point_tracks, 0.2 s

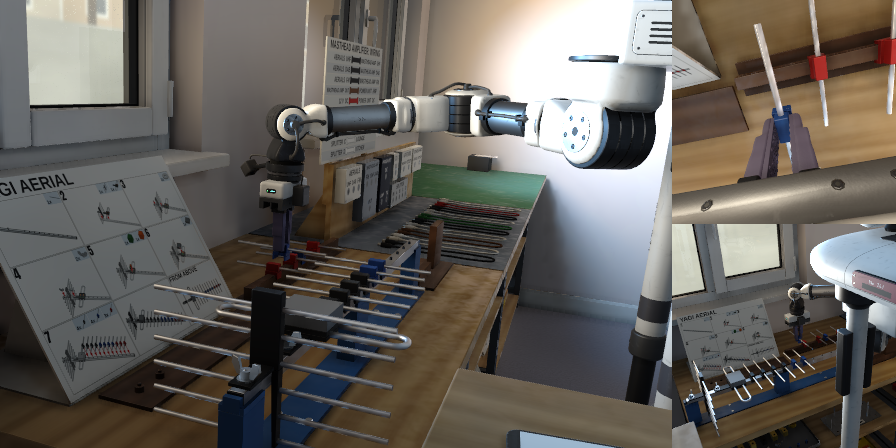R -102 36 1243, -7 98 21, 33 -18 93, 13. Base. Camera 410, 6 -98 -21
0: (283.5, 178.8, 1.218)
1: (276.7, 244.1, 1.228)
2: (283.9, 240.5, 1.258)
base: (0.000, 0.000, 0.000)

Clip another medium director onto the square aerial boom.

0: (307.7, 167.6, 1.184)
1: (302.4, 234.2, 1.200)
2: (306.5, 232.1, 1.218)
